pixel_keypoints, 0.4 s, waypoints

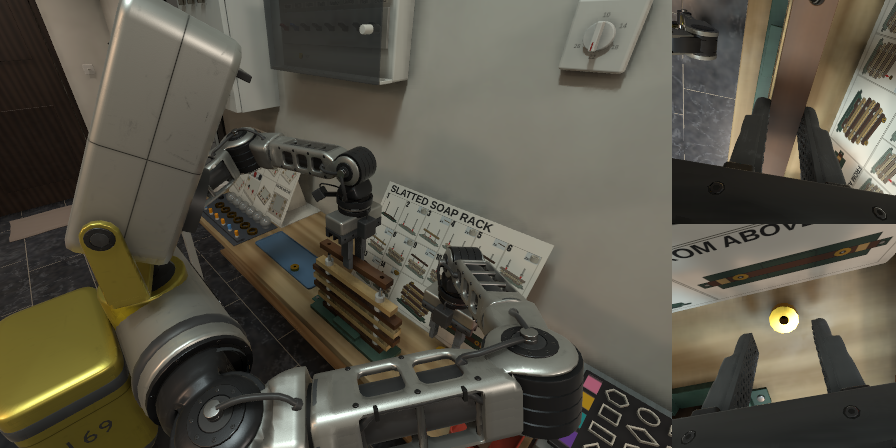R 235 250 716, 1 85 53, 66 39 -64, 44. L 38 75 701, 2 86 51, 75 -35 56, 23. Base. Camera 1425, -1 -85 -52

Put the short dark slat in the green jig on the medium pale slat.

R617610500 L517483507523551504510561509 B500500500
